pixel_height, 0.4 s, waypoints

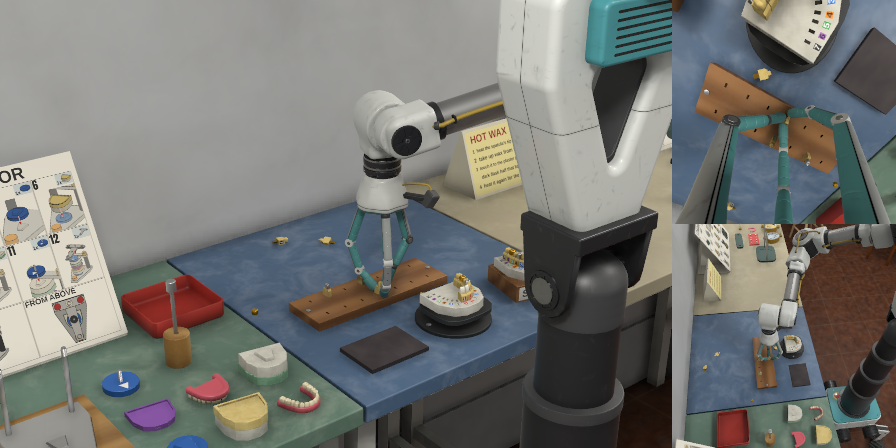R 67 840 1582, 0 100 0, -80 0 -60, 7, tips 0 -3 198, 12 6 199, -11 5 199. Base. Camera 869, 0 42 91, 100 1 0

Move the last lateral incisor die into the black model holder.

R381284032500500500493t500503499i492496497m509496497
